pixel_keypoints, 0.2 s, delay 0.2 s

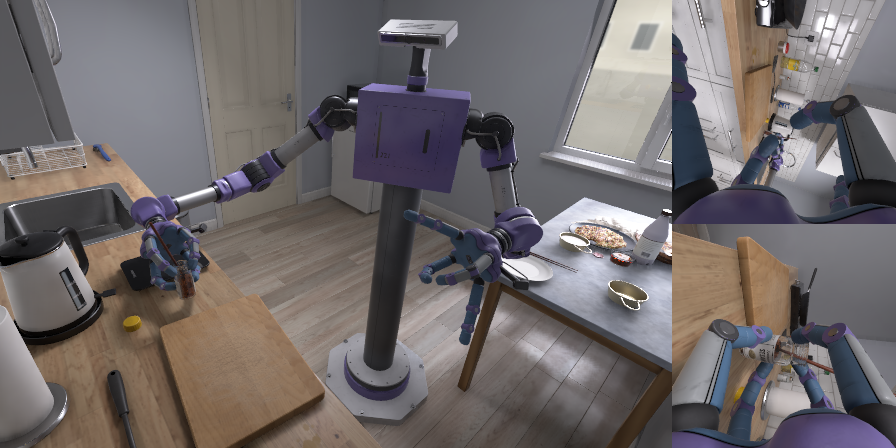R -392 125 903, 60 59 -54, -42 -35 -84, 48, tips 0 -36 178, 30 -2 177, -2 32 178, -39 1 178. L 200 121 742, -85 41 -33, 32 -10 -94, 30, tips 0 25 163, 146 0 157, 0 -25 163, -146 0 157. Camera 1572, 4 -88 -48

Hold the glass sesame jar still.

R343534455374580458360574467t500510496i490504495m504488495r512497496 L617562400569601426560589423t500500501i500500500m500500499r500500500
